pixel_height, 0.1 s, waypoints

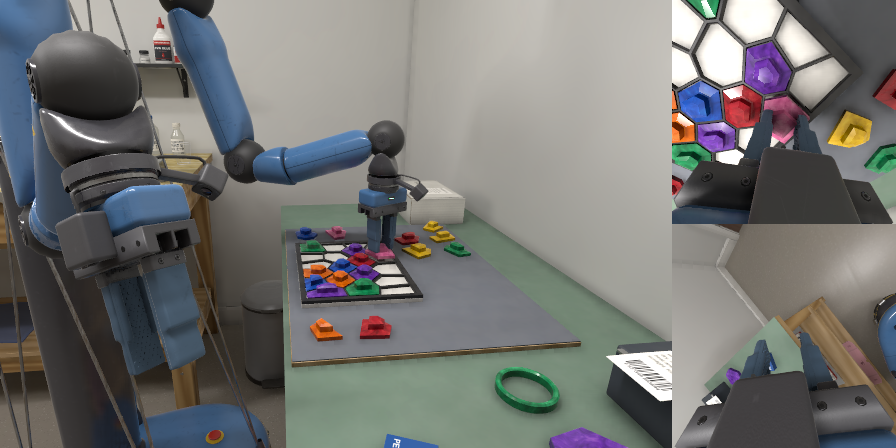R -134 200 288, 29 90 -32, -83 41 38, 39. L 100 325 862, 0 100 1, 81 0 58, 29. Base. Camera 377, 0 31 95, 100 -1 0

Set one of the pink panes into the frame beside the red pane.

R164349178499500500500 L380243051500501500472 B500500500
